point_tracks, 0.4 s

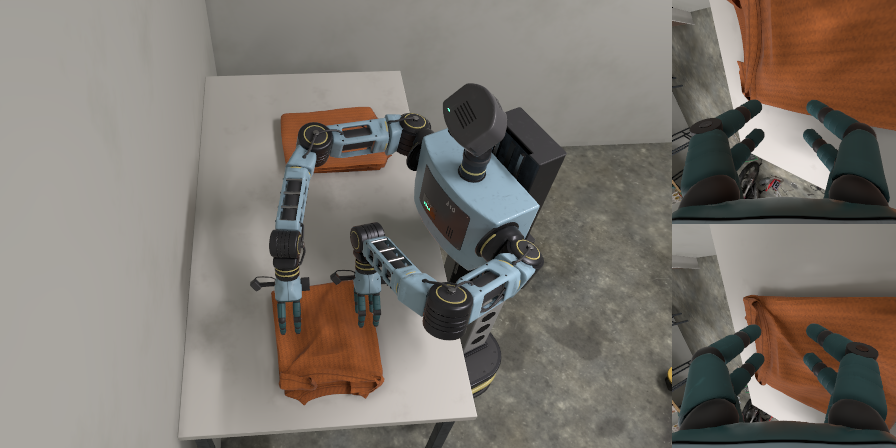R -116 247 1541, 2 91 42, -8 -42 90, 46, tips 18 -31 131, 19 31 131, -19 31 131, -19 -31 131. L 79 232 1559, 1 91 42, -9 -42 90, 46, tips 19 31 131, 19 -31 131, -19 -31 131, -19 31 131. Base. Camera 1492, 3 -61 -79
0: (286.7, 279.5, 1.491)
1: (289.3, 328.3, 1.511)
2: (288.9, 313.5, 1.571)
3: (0.018, -0.031, 0.131)
4: (0.019, 0.031, 0.131)
5: (-0.019, 0.031, 0.131)
6: (-0.019, -0.031, 0.131)
10: (366.2, 272.9, 1.508)
11: (364.1, 306.9, 1.588)
12: (367.5, 321.1, 1.529)
13: (0.019, 0.031, 0.131)
14: (0.019, -0.031, 0.131)
15: (-0.019, -0.031, 0.131)
16: (-0.019, 0.031, 0.131)
base: (0.000, 0.000, 0.000)

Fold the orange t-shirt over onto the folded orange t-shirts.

0: (286.7, 279.5, 1.491)
1: (289.3, 328.2, 1.512)
2: (288.9, 313.5, 1.571)
10: (366.1, 272.9, 1.508)
11: (364.0, 306.9, 1.589)
12: (367.4, 321.1, 1.529)
13: (0.019, 0.031, 0.132)
15: (-0.019, -0.031, 0.132)
16: (-0.019, 0.032, 0.131)
base: (-0.039, -0.103, 0.002)
